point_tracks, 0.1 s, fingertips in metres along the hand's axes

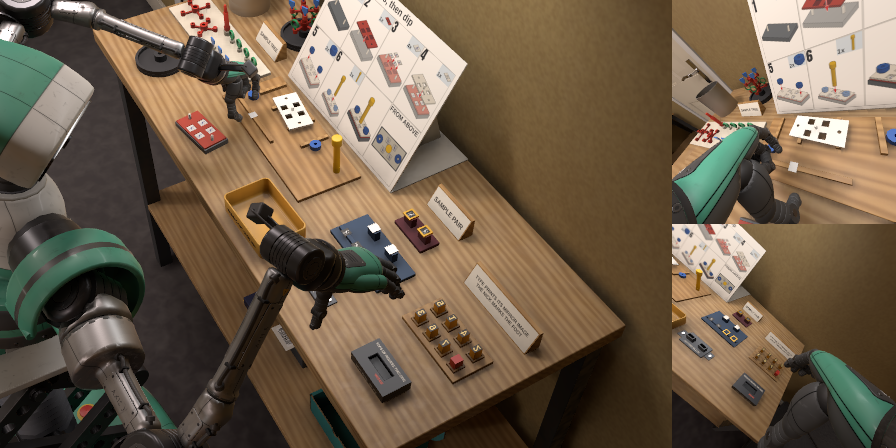R 19 111 1281, -1 67 75, 79 -45 41, 96, tips 15 -12 123, 21 106 124, 4 106 125, -13 107 122, -28 104 102. L -186 -245 1883, 13 71 70, -37 69 -63, 41, tips 15 -9 117, 15 -85 118, 7 -43 74, -10 -40 66, -21 -39 59. Base. Camera 1292, 1 -67 -75
0: (350.2, 246.2, 1.192)
1: (315.5, 320.5, 1.257)
2: (379.6, 281.3, 1.305)
3 thumb: (0.015, -0.012, 0.123)
4 index: (0.021, 0.106, 0.124)
5 middle: (0.004, 0.106, 0.125)
6 ring: (-0.013, 0.107, 0.122)
7 little: (-0.028, 0.104, 0.102)
10: (234.3, 58.5, 1.800)
11: (239.9, 115.1, 1.864)
12: (252.5, 97.6, 1.902)
13 thumb: (0.015, -0.009, 0.117)
14 index: (0.015, -0.085, 0.118)
15 middle: (0.007, -0.043, 0.074)
16 ring: (-0.010, -0.040, 0.066)
17 little: (-0.021, -0.039, 0.059)
base: (0.000, 0.000, 0.000)

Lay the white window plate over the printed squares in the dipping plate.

0: (350.6, 246.3, 1.192)
1: (315.8, 320.7, 1.258)
2: (379.9, 281.4, 1.305)
10: (255.2, 52.2, 1.809)
11: (254.7, 108.9, 1.872)
12: (274.7, 94.6, 1.904)
13 thumb: (0.015, -0.008, 0.117)
15 middle: (0.007, -0.043, 0.075)
